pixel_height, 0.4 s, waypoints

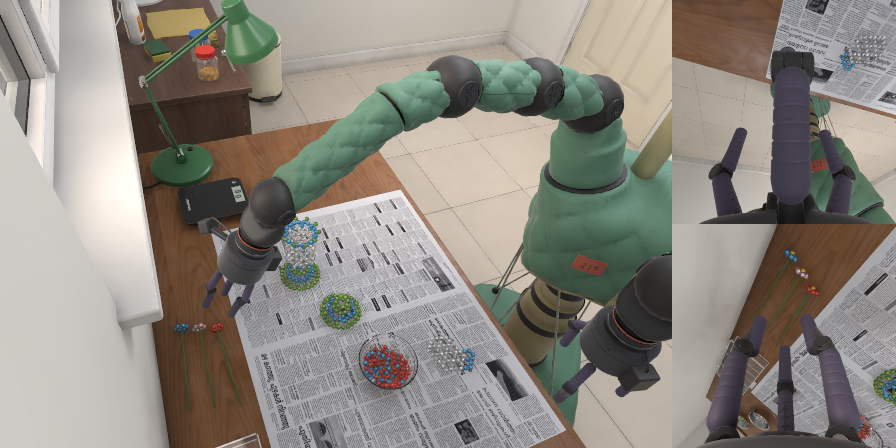R -164 729 467, -41 90 -17, 5 21 98, 43. L 420 663 307, 0 100 0, -92 0 40, 102. Camera 881, 5 74 68, 100 -6 0

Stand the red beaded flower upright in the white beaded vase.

R224312110500500500500 L567388176500500500500
